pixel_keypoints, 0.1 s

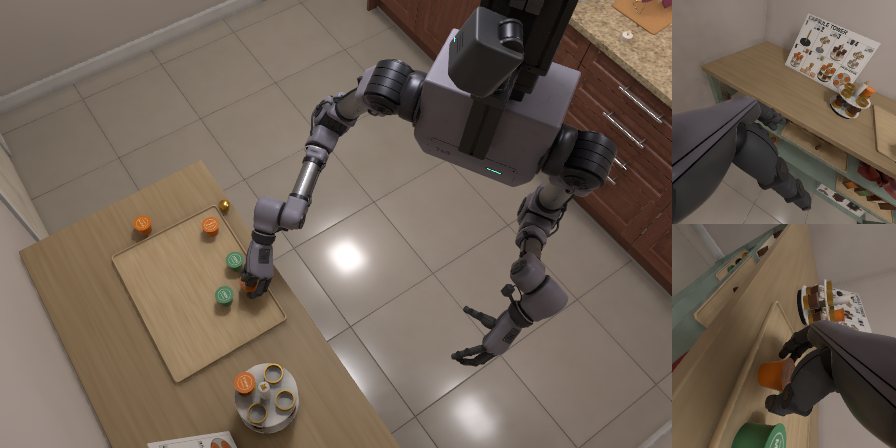R -241 162 1717, -56 56 61, 33 83 -46, 57, tips 15 11 124, 24 83 125, 5 83 125, -11 40 66, -27 38 59. L 306 264 1477, -65 5 76, 24 -93 27, 96, tips 15 12 123, 26 -105 124, 5 -106 125, -16 -106 122, -40 -102 103. Base. Camera 1614, 2 -50 -87

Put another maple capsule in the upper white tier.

R435551500t500500500i500500500m500499500r500500500l500500500 L668669500630627500621697500 B500500500
